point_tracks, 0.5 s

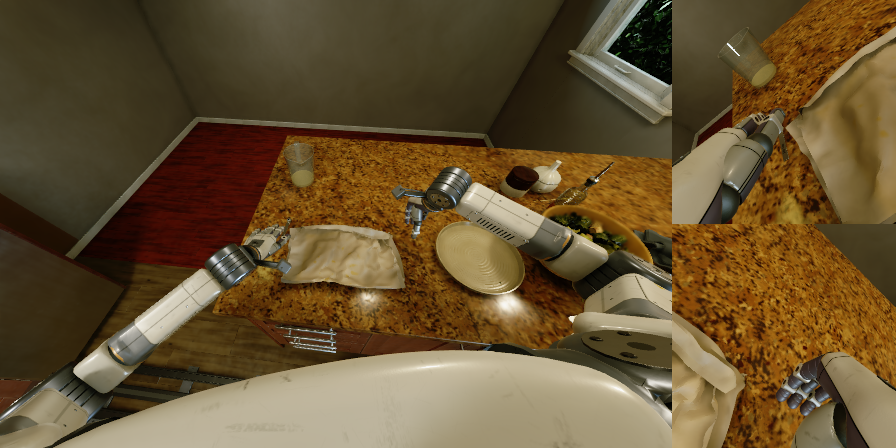R 233 6 693, -1 77 63, 5 -63 77, 52, tips 15 8 124, 21 75 126, 4 76 126, -12 75 122, -28 77 109. L -187 105 671, 1 55 84, -8 84 -54, 30, tips 55 -104 74, 27 -143 97, 4 -154 102, -17 -142 102, -40 -123 85. Base. Head -9 53. Camera 1598, 0 -60 -80
0: (420.2, 191.6, 0.617)
1: (412.9, 232.8, 0.665)
2: (408.0, 217.9, 0.721)
3: (0.015, 0.008, 0.124)
4: (0.021, 0.075, 0.126)
5: (0.004, 0.076, 0.126)
6: (-0.012, 0.075, 0.122)
7: (-0.028, 0.077, 0.109)
10: (261.1, 238.5, 0.571)
11: (270.5, 265.8, 0.658)
12: (274.4, 250.5, 0.685)
13: (0.055, -0.104, 0.074)
14: (0.027, -0.143, 0.097)
15: (0.004, -0.154, 0.102)
16: (-0.017, -0.142, 0.102)
17: (-0.040, -0.123, 0.085)
base: (0.000, 0.000, 0.000)
head: (-0.159, 0.926)

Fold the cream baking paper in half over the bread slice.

0: (413.4, 192.6, 0.620)
1: (404.5, 227.9, 0.690)
2: (402.9, 219.8, 0.717)
3: (0.015, 0.030, 0.125)
4: (0.021, 0.060, 0.126)
5: (0.004, 0.060, 0.126)
6: (-0.012, 0.061, 0.122)
7: (-0.027, 0.064, 0.109)
15: (0.004, -0.153, 0.103)
16: (-0.017, -0.145, 0.097)
head: (-0.161, 0.926)
